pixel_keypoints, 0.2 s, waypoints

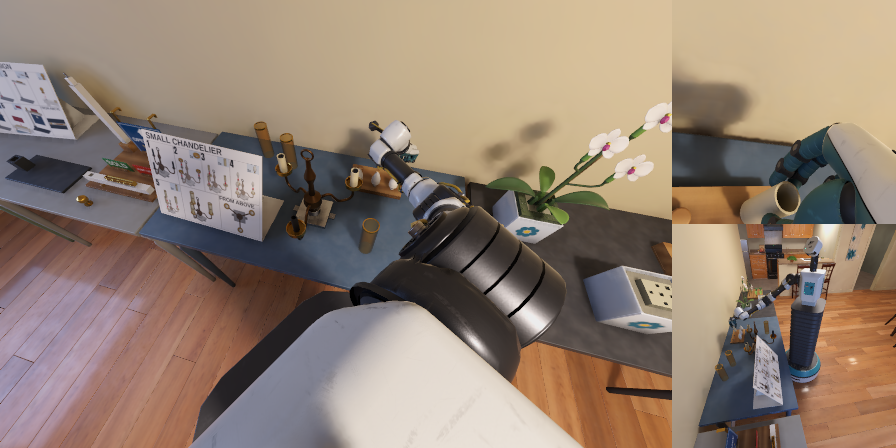R 244 -234 906, -1 53 85, 72 -59 37, 21, tips 15 29 124, 23 64 125, 6 64 126, -10 41 61, -21 40 55. Base. Head -44 57. Camera 1473, 1 -53 -85

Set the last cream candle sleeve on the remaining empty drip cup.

R565347422554394433558388429t500510498i499496499m500494498r500501496l500500497 B501500500
